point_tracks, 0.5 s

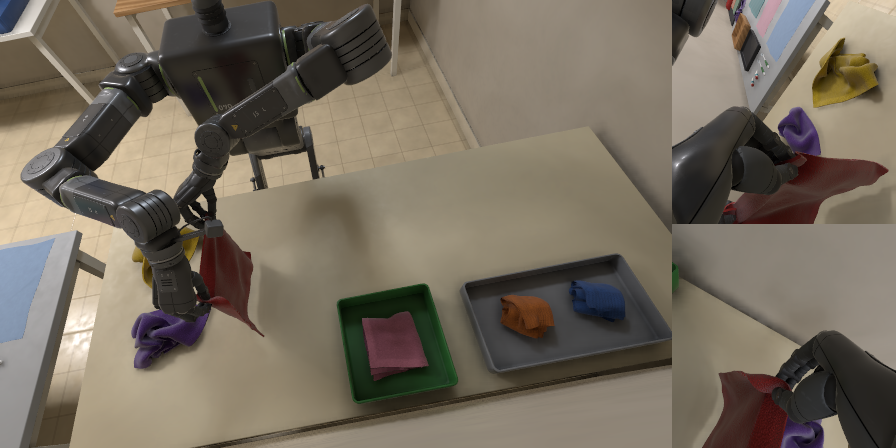R -268 157 682, 10 38 92, 3 92 -39, 2, tips 15 40 123, 19 58 125, 4 55 125, -12 50 122, -28 53 109. L -300 -13 782, 16 75 64, 98 -20 -1, 0, tips 16 -39 125, 21 -50 126, 2 -48 126, -13 -48 123, -28 -49 109. Base. Camera 910, -10 -49 -87
0: (172.2, 287.4, 0.572)
1: (204.9, 294.2, 0.687)
2: (203.7, 304.9, 0.678)
3: (0.015, 0.040, 0.123)
4: (0.019, 0.058, 0.125)
5: (0.004, 0.055, 0.125)
6: (-0.012, 0.050, 0.122)
7: (-0.028, 0.053, 0.109)
10: (184.1, 174.2, 0.705)
11: (211.3, 216.5, 0.782)
12: (203.0, 218.1, 0.782)
13: (0.016, -0.039, 0.125)
14: (0.021, -0.050, 0.126)
15: (0.002, -0.048, 0.126)
16: (-0.013, -0.048, 0.123)
17: (-0.028, -0.049, 0.109)
base: (0.000, 0.000, 0.000)

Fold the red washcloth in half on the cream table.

0: (185.8, 283.6, 0.603)
1: (214.9, 290.2, 0.717)
2: (213.7, 299.6, 0.710)
3: (0.019, 0.068, 0.110)
4: (0.020, 0.041, 0.118)
5: (0.004, 0.047, 0.121)
7: (-0.027, 0.052, 0.109)
10: (195.7, 175.0, 0.738)
11: (220.2, 215.6, 0.815)
12: (212.2, 217.2, 0.815)
13: (0.020, -0.073, 0.108)
14: (0.019, -0.030, 0.116)
15: (0.005, -0.039, 0.120)
16: (-0.012, -0.047, 0.122)
